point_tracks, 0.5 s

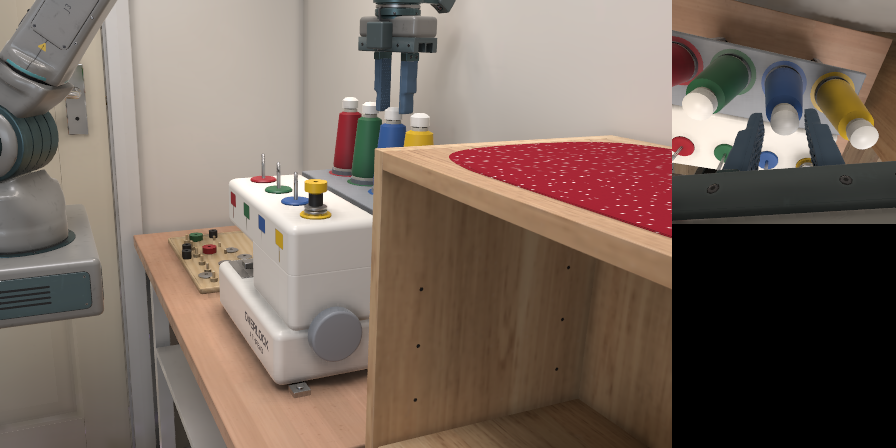R 84 -173 987, -1 96 27, 65 21 -73, 36. Camera 1160, 2 -96 -27
0: (396.6, 16.1, 0.954)
1: (380.0, 101.4, 1.007)
2: (407.5, 104.7, 0.966)

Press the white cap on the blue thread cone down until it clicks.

0: (396.5, 19.2, 0.955)
1: (388.5, 105.3, 0.995)
2: (398.3, 106.5, 0.980)
